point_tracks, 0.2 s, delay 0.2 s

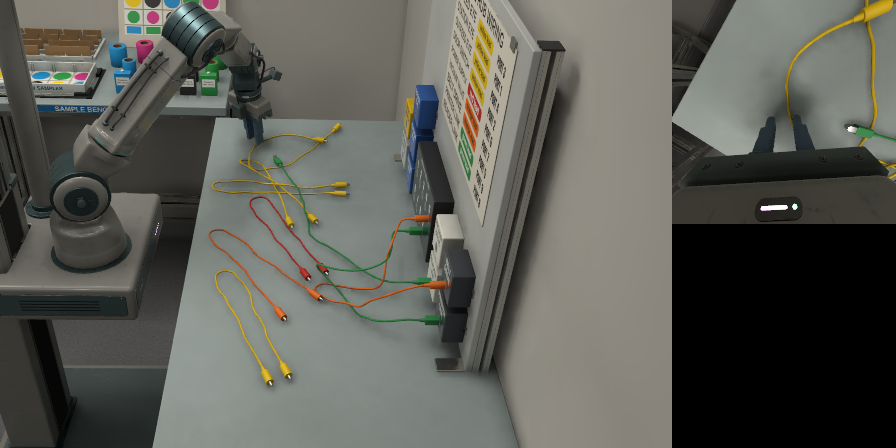R -209 -226 1899, 5 75 66, 72 43 -55, 24. Base. Camera 968, 4 -81 -59
0: (247.8, 94.9, 1.820)
1: (248.3, 132.1, 1.911)
2: (259.5, 138.4, 1.887)
base: (0.000, 0.000, 0.000)

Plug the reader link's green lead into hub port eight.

0: (247.3, 82.6, 1.801)
1: (247.7, 120.7, 1.892)
2: (259.1, 126.9, 1.868)
